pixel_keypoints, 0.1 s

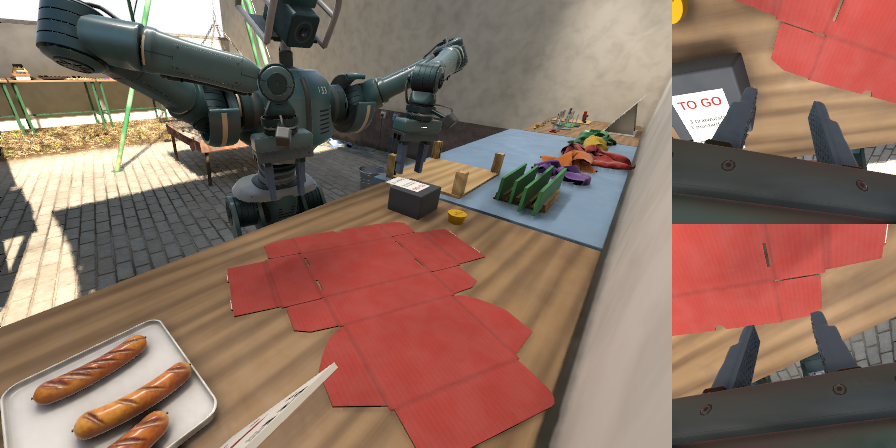R -103 -68 645, 2 87 48, -90 22 -37, 50. L 188 -144 791, -9 89 44, -90 12 -42, 50. Base. Camera 398, 3 -89 -46

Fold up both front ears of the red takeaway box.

R432401538454476532422486537 L583378516562448515584447512 B500500500
